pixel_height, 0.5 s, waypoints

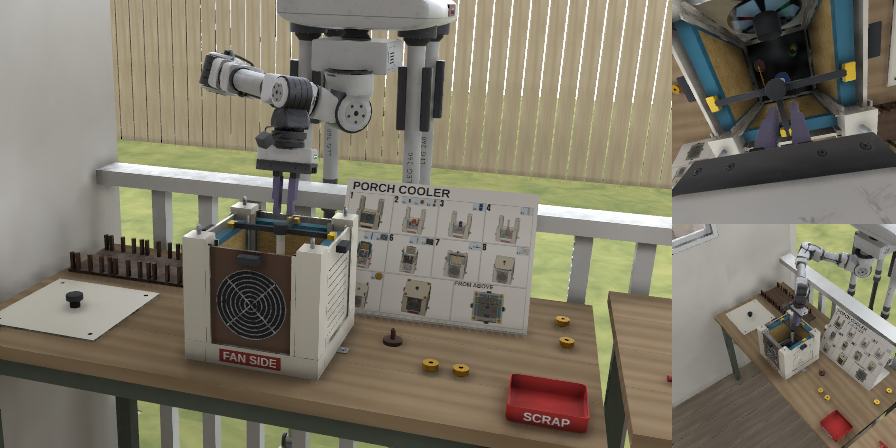R -89 402 1437, -5 98 -17, -96 0 28, 17. Base. Camera 658, 1 29 96, 100 -3 0

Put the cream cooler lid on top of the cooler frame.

R224193277500501500535 B500500500
